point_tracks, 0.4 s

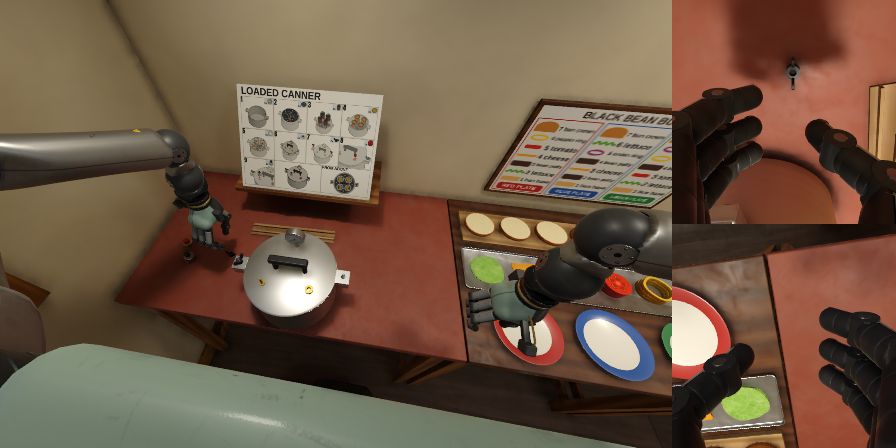R 340 209 569, 0 59 81, -98 -18 13, 45, tips 0 -30 145, 23 32 147, 0 32 147, -23 33 147. L -348 38 777, -1 63 78, 39 -71 58, 30, tips 0 24 145, 23 -23 146, 0 -23 146, -23 -22 146. Base. Camera 1589, 0 -60 -80
0: (521.9, 298.9, 0.472)
1: (505.7, 321.7, 0.565)
2: (474.4, 315.1, 0.573)
3: (0.000, -0.030, 0.145)
4: (0.023, 0.032, 0.147)
5: (0.000, 0.032, 0.147)
6: (-0.023, 0.033, 0.147)
10: (203.3, 208.8, 0.684)
11: (224.2, 229.7, 0.791)
12: (213.4, 242.0, 0.762)
13: (0.000, 0.024, 0.145)
14: (0.023, -0.023, 0.146)
15: (0.000, -0.023, 0.146)
16: (-0.023, -0.022, 0.146)
base: (0.000, 0.000, 0.000)

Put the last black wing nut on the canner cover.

0: (522.1, 299.2, 0.472)
1: (505.9, 321.9, 0.565)
2: (474.6, 315.3, 0.573)
4: (0.023, 0.033, 0.147)
5: (0.000, 0.032, 0.146)
10: (210.6, 221.7, 0.741)
11: (229.3, 239.3, 0.849)
12: (218.5, 251.0, 0.820)
13: (0.000, 0.025, 0.145)
14: (0.023, -0.024, 0.146)
15: (0.000, -0.023, 0.147)
16: (-0.023, -0.023, 0.146)
